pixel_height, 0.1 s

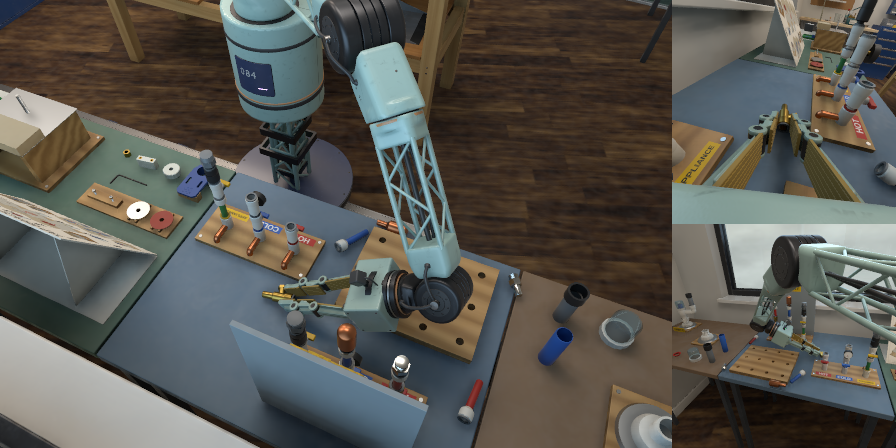R -108 949 518, -84 48 24, 28 0 96, 24. Base. Camera 977, -2 80 60, 100 2 0

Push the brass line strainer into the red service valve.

R292292048499500498477 B500500500
